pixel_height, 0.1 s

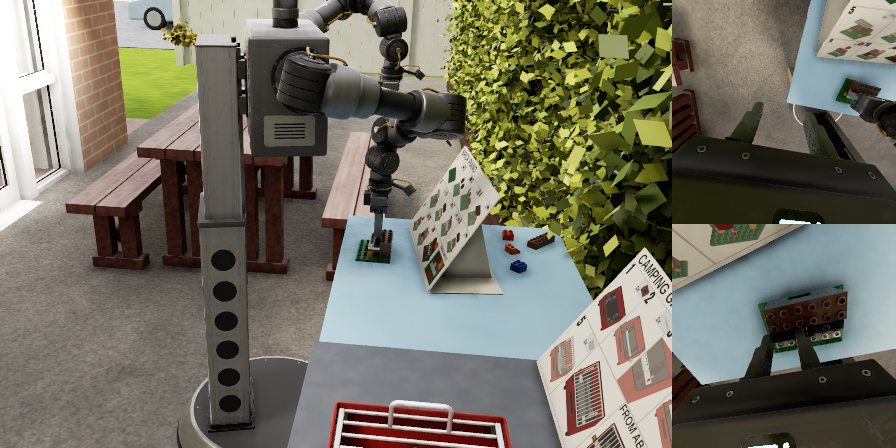R 142 746 1678, 0 100 0, -13 0 -99, 31. L 179 486 1942, 0 100 0, -13 0 -99, 57. Base. Camera 804, 1 40 92, 100 -3 0

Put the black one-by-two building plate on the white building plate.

R377230053500500500469 L389117318500500500500 B500500500
